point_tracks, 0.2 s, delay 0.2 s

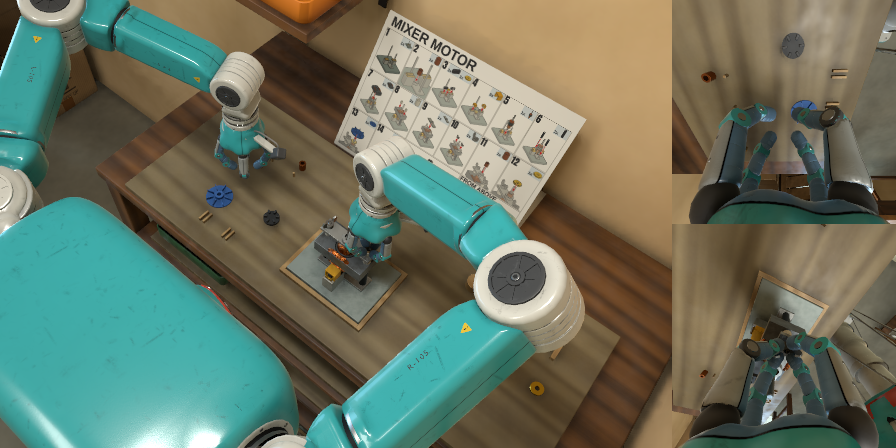R 56 38 1027, -6 54 84, -86 40 -32, 8, tips 0 -9 123, 13 0 123, 0 13 123, -9 0 122. L -169 -112 1152, -7 52 85, 8 85 -52, 29, tips 0 21 123, 21 0 123, 0 -21 124, -21 0 123. Base. Camera 1034, 6 -54 -84
0: (376.8, 204.7, 0.926)
1: (375.7, 242.4, 1.031)
2: (361.5, 249.3, 1.023)
3: (0.000, -0.009, 0.123)
4: (0.013, 0.000, 0.123)
5: (0.000, 0.013, 0.123)
6: (-0.009, 0.000, 0.122)
10: (240.2, 120.0, 1.050)
11: (244.3, 173.5, 1.140)
12: (244.2, 152.4, 1.165)
13: (0.000, 0.021, 0.123)
14: (0.021, 0.000, 0.123)
15: (0.000, -0.021, 0.124)
16: (-0.021, 0.000, 0.123)
base: (0.000, 0.000, 0.000)

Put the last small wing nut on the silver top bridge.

0: (376.4, 205.9, 0.929)
1: (373.3, 244.4, 1.033)
2: (363.2, 249.4, 1.027)
3: (0.000, 0.004, 0.115)
4: (-0.008, 0.003, 0.110)
5: (-0.001, -0.010, 0.108)
6: (0.004, 0.003, 0.115)
10: (240.3, 120.0, 1.050)
11: (244.3, 173.4, 1.140)
12: (244.3, 152.5, 1.165)
14: (0.021, 0.000, 0.124)
15: (0.000, -0.021, 0.123)
